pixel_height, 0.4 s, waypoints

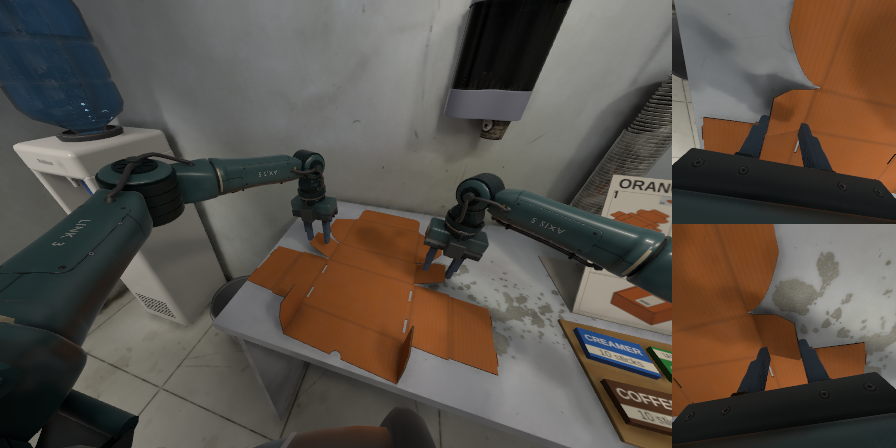R 243 396 373, -9 100 3, 92 10 -39, 41. L -48 395 494, 8 100 -4, 92 -9 -38, 42. Base. Head 15 35. Camera 447, 0 58 82, 100 0 0

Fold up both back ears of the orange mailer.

R420254081501500502499 L332232080499501498499 B500500500
